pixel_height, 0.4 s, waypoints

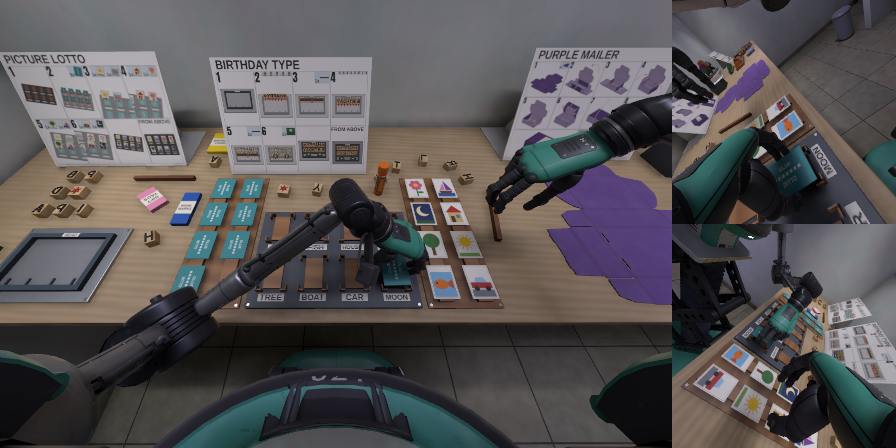R 334 324 269, 0 100 1, -100 0 0, 44, tips 15 17 124, 24 76 125, 6 77 125, -10 40 67, -21 39 59. L 127 447 198, 0 100 -1, -100 0 -1, 52, tips 16 -13 124, 24 -80 126, 7 -80 125, -10 -41 58, -22 -41 53. Base. Head 0 48. Camera 493, 0 82 57, 100 0 0

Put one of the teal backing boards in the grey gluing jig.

R513204169t500501501i500500500m500500500r500501499l500500500 L394266044500500499485t500492500i500503500m500504500r500500500l500500500 B500500500 E500500
